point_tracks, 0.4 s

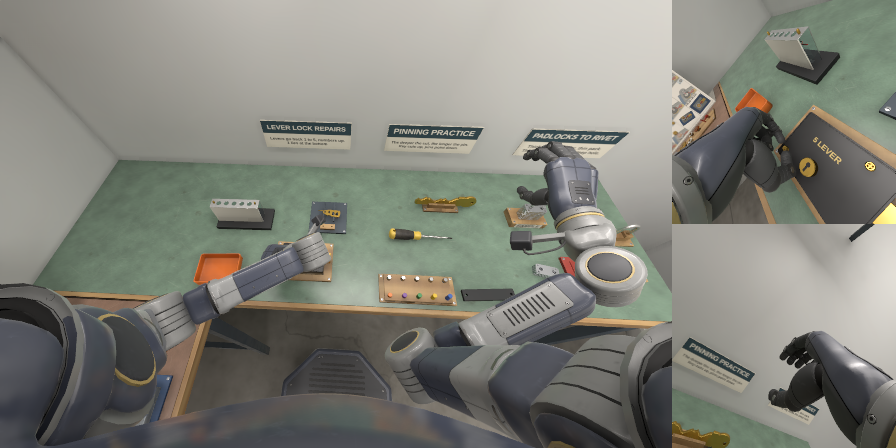R 382 -100 515, 8 -31 95, 7 -95 -31, 50, tips 15 14 124, 21 79 126, 4 79 125, -12 80 122, -28 82 109. L -153 122 753, 0 53 85, 93 30 -19, 6, tips 18 -32 106, 18 -61 108, 6 -45 64, -10 -41 56, -22 -41 51. Base. Head 3 58. Camera 739, 0 -53 -85
0: (574.4, 182.4, 0.401)
1: (521.4, 190.3, 0.526)
2: (532.0, 154.7, 0.504)
3: (0.015, 0.014, 0.124)
4: (0.021, 0.079, 0.126)
5: (0.004, 0.079, 0.125)
6: (-0.012, 0.080, 0.122)
7: (-0.028, 0.082, 0.109)
10: (274.5, 246.2, 0.651)
11: (286.7, 266.2, 0.750)
12: (278.7, 263.2, 0.755)
13: (0.018, -0.032, 0.106)
14: (0.018, -0.061, 0.108)
15: (0.006, -0.045, 0.064)
16: (-0.010, -0.041, 0.056)
17: (-0.022, -0.041, 0.051)
base: (0.000, 0.000, 0.000)
head: (0.055, 1.012)

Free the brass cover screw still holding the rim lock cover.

0: (574.4, 182.5, 0.401)
1: (521.4, 190.3, 0.526)
2: (532.1, 154.8, 0.504)
4: (0.021, 0.080, 0.126)
7: (-0.027, 0.082, 0.109)
10: (273.9, 243.9, 0.641)
11: (288.2, 265.2, 0.740)
12: (276.2, 260.7, 0.747)
13: (0.017, -0.023, 0.107)
14: (0.017, -0.070, 0.108)
15: (0.006, -0.044, 0.073)
16: (-0.010, -0.042, 0.065)
17: (-0.022, -0.040, 0.057)
